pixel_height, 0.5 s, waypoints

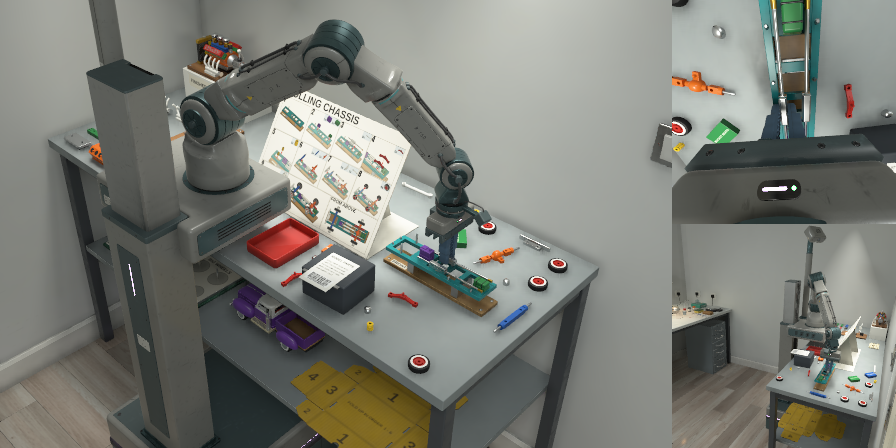R 247 1066 1419, 1 100 -1, -70 0 -72, 10. Base. Camera 1134, 0 57 82, 100 0 0

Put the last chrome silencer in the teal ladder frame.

R446257063500500500497 B500500500
